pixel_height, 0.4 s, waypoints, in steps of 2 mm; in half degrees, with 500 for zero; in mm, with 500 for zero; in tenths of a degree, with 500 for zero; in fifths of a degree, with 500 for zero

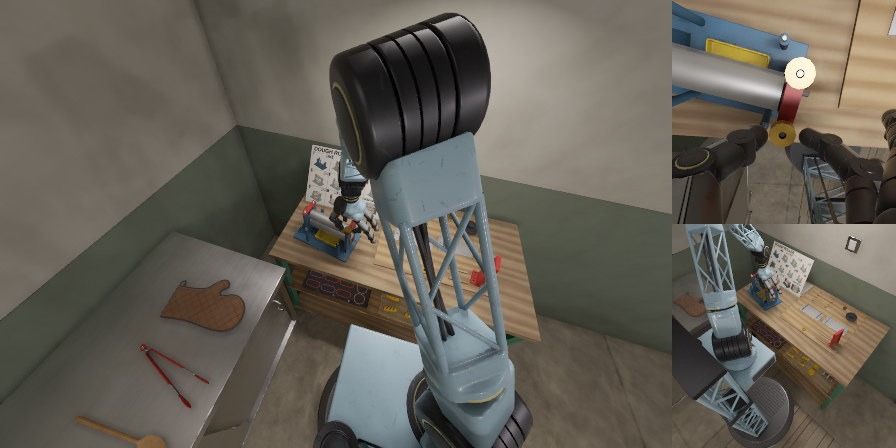R 58 718 543, 1 100 1, 96 -1 -30, 34, tips 0 -30 176, 30 108 169, 0 27 178, -30 108 169. Base. Head 17 52. Camera 1774, 1 79 62, 100 -1 0

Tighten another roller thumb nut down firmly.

R348227528499407500501t500501500i500516489m500501500r500516488 B500500500 E499500
